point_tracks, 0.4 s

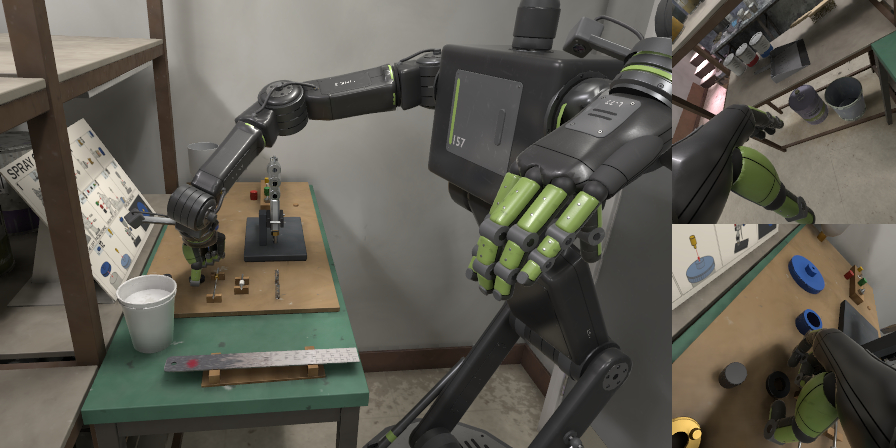R -281 110 1009, -4 92 39, -14 -40 91, 27, tips 16 18 106, 16 77 108, 6 44 74, -10 40 66, -21 39 60. L 168 29 408, -4 91 40, 92 -12 37, 96, tips 15 12 123, 21 -106 124, 4 -106 125, -13 -107 122, -28 -104 102. Base. Camera 534, 4 -92 -40
0: (193.0, 222.8, 0.962)
1: (196.2, 282.5, 0.988)
2: (198.9, 271.0, 1.031)
3: (0.016, 0.018, 0.106)
4: (0.016, 0.077, 0.108)
5: (0.006, 0.044, 0.074)
6: (-0.010, 0.040, 0.066)
7: (-0.021, 0.039, 0.060)
10: (573.0, 112.9, 0.360)
11: (589.9, 249.0, 0.430)
12: (481.7, 269.3, 0.387)
13: (0.015, 0.012, 0.123)
14: (0.021, -0.106, 0.124)
15: (0.004, -0.106, 0.125)
16: (-0.013, -0.107, 0.122)
17: (-0.028, -0.104, 0.102)
base: (0.000, 0.000, 0.000)

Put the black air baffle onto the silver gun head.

0: (193.5, 226.9, 0.965)
1: (196.6, 286.3, 0.991)
2: (199.3, 274.8, 1.034)
4: (0.017, 0.076, 0.108)
10: (573.0, 113.1, 0.360)
11: (589.9, 249.2, 0.430)
12: (481.8, 269.5, 0.387)
